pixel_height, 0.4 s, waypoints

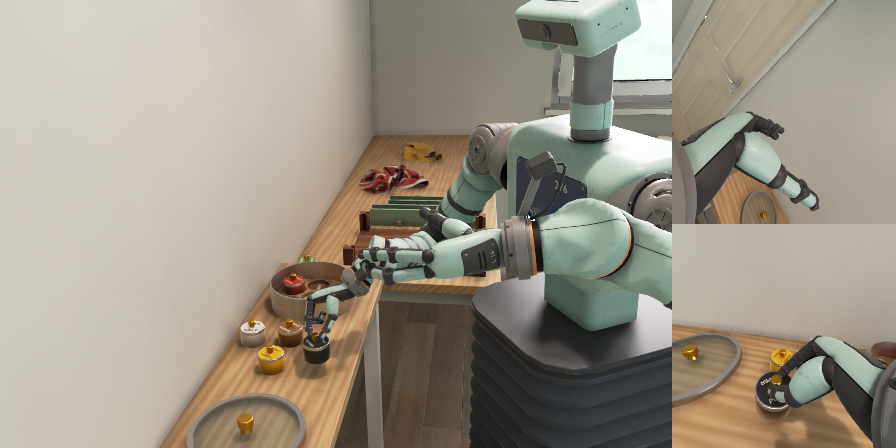R -80 660 1064, -28 77 -57, -90 0 44, 4, tips 13 26 104, 13 48 106, 6 37 58. L 53 275 639, -67 1 74, 72 -23 65, 81, tips 13 10 103, 18 -89 104, 3 -89 105. Base. Camera 746, -2 37 93, 100 6 0

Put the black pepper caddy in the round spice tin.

R318293136500508500496t501512496i502489495m500500497 L398235470500500500500 B500500501
